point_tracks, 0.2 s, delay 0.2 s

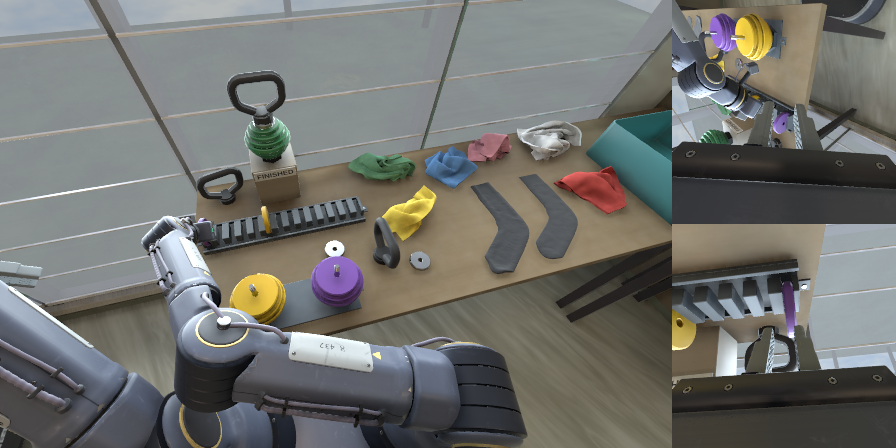R -372 23 780, -19 -2 98, -97 18 -18, 22. L -551 96 513, 68 28 68, -69 57 46, 22. Base. Camera 756, 0 -60 -80
0: (184.8, 234.2, 0.662)
1: (207.3, 230.0, 0.784)
2: (191.2, 232.8, 0.776)
10: (-82.8, 263.9, 0.432)
11: (26.5, 281.6, 0.522)
12: (31.0, 270.4, 0.503)
base: (0.000, 0.000, 0.000)

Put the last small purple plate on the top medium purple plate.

0: (181.3, 235.5, 0.676)
1: (204.8, 230.7, 0.798)
2: (189.1, 233.6, 0.791)
10: (-82.4, 263.5, 0.432)
11: (26.8, 281.3, 0.522)
12: (31.4, 270.0, 0.503)
